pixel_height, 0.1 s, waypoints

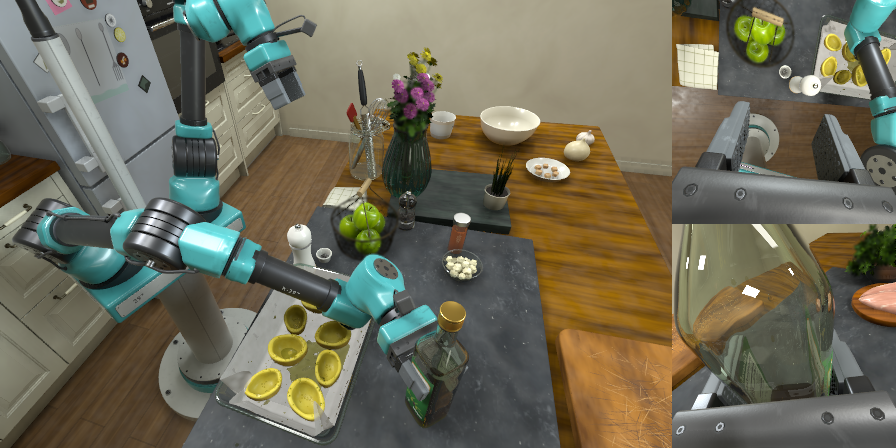R 129 545 254, 45 14 -88, -89 0 -45, 62. L -115 294 735, 37 88 -30, -35 -16 -92, 60. Camera 674, -3 66 75, 100 5 0

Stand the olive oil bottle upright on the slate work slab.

R438376130500500500532 L287096381501499500500
